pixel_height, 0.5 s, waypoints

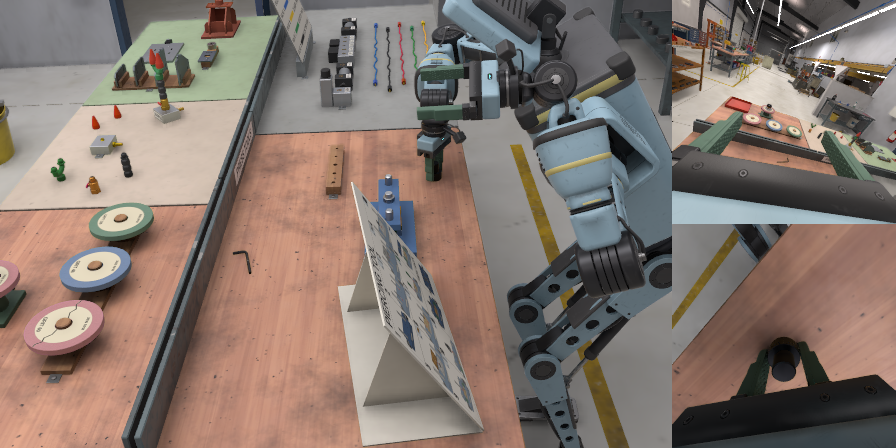R 204 996 1783, 0 100 0, -54 0 -84, 40. L 120 501 1172, -99 7 16, 14 -16 98, 110. Base. Camera 1013, -4 54 84, 100 7 0

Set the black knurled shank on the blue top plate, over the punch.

R433166037500495500487 L425092512 B500500500
